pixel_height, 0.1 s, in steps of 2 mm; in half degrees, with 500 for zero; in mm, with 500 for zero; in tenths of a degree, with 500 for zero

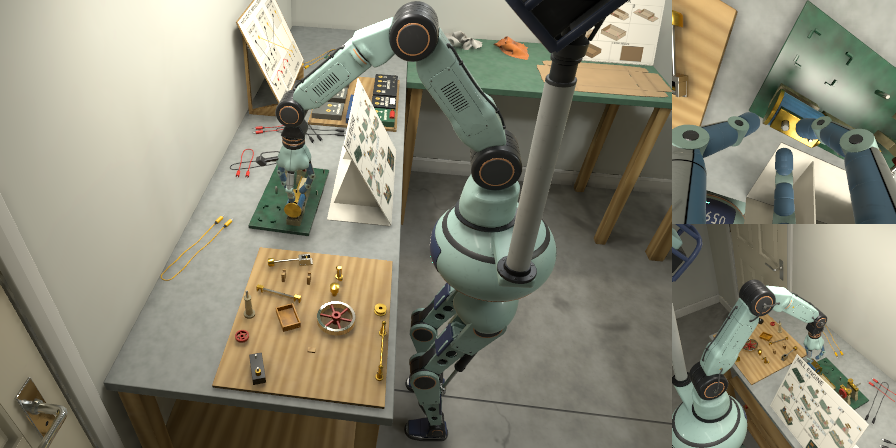R -92 863 1162, -1 100 -1, 16 1 99, 35, tips 0 -34 147, 18 11 147, -18 11 147. Base. Camera 1853, 2 65 76, 100 -3 0

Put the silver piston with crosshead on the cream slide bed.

R294192498500497498501t500499501i501500500m499500500 B500500500
